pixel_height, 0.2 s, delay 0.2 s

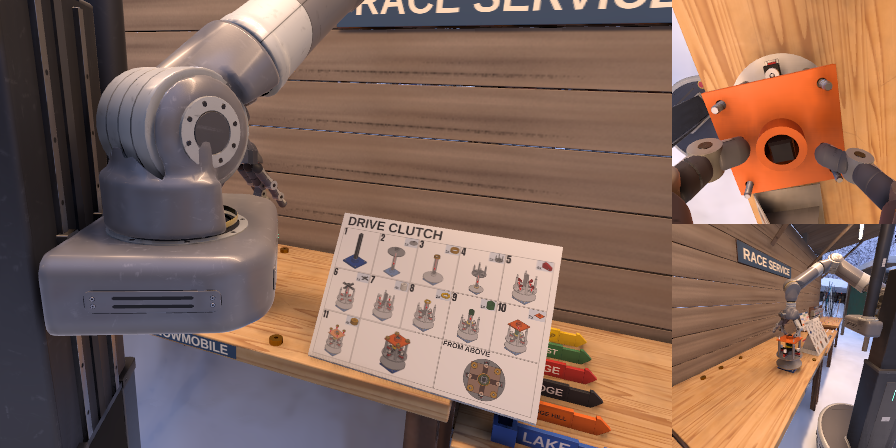R -220 266 1018, 1 100 1, 61 -1 79, 58, tips 0 -43 165, 30 118 163, 0 38 165, -30 120 161. Base. Camera 496, 1 27 96, 100 -5 0

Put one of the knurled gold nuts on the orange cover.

R236204247500500500496t500502498i500506495m500499500r500505496
